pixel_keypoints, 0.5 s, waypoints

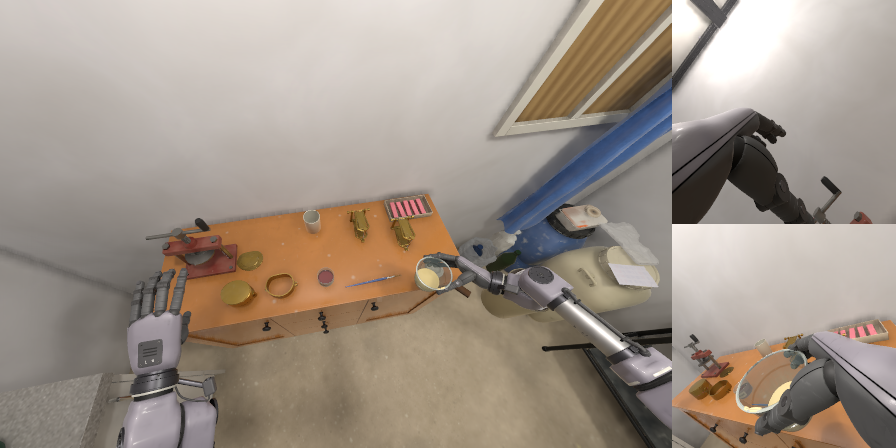R 301 161 676, -86 41 31, -21 -83 51, 88, tips 20 5 127, 27 111 121, 5 104 126, -15 95 122, -38 93 107. L -329 154 478, -30 -44 85, -11 90 43, 96, tips 15 12 123, 26 -105 124, 5 -106 125, -16 -106 122, -40 -102 103. Base. Head -10 58. Camera 852, 0 -53 -85

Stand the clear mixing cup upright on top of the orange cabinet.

R644542529606577547598536534t500516501i499495502m500494500r501495501l500500500 L326682500 B500500500 E500500
